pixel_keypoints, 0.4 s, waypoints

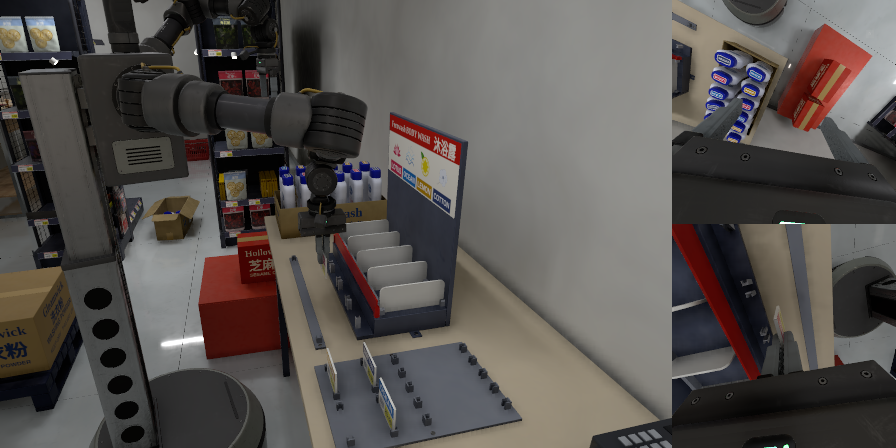R -33 85 1093, 1 93 38, -97 10 -20, 3. L -236 -458 1543, 1 92 38, -43 -34 84, 110. Base. Camera 607, -1 -93 -38

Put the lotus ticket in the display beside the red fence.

R486460629490520624485521625 L430252500 B500500500
